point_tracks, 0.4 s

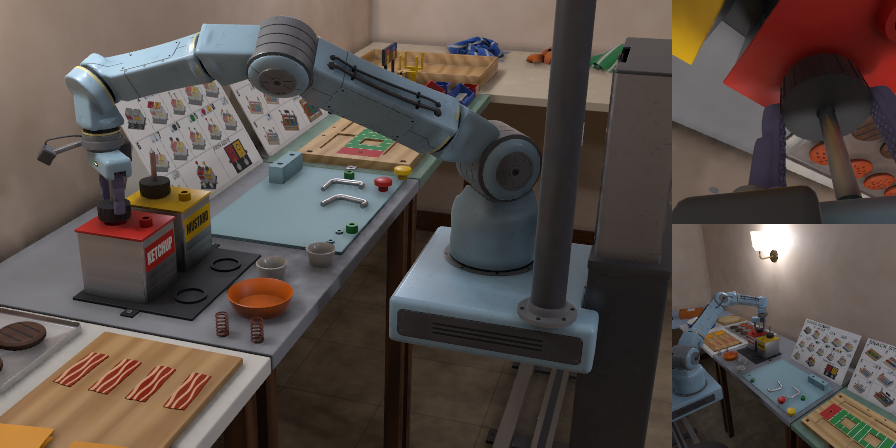R -388 -46 1528, 0 93 37, 52 31 -79, 52. Base. Camera 688, -1 -93 -38
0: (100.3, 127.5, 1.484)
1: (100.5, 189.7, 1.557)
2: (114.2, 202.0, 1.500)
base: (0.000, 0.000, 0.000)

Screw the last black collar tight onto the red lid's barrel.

0: (115.2, 129.7, 1.487)
1: (133.1, 191.5, 1.561)
2: (110.2, 204.4, 1.502)
